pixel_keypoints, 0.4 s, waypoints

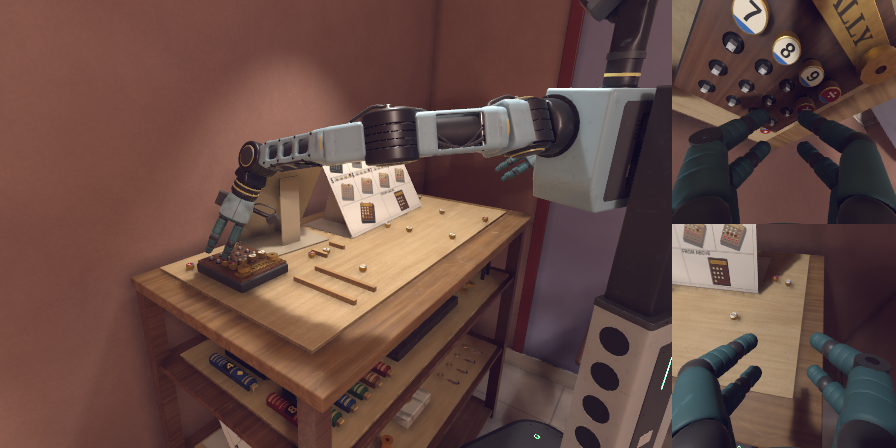R 566 -177 1332, -69 44 57, 49 -29 82, 49, tips 19 -32 131, 19 32 131, -19 32 131, -19 -32 131. L -262 52 892, -45 85 26, 8 32 -94, 26, tips 18 20 130, 19 -22 131, -19 -22 131, -19 22 131. Base. Camera 418, 0 -95 -33

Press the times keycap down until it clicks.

R698391501663423504665419498i500500500m500500500r500499500 L404453496381529493386516501t501503501i500499500m500500500r500500500 B500500500
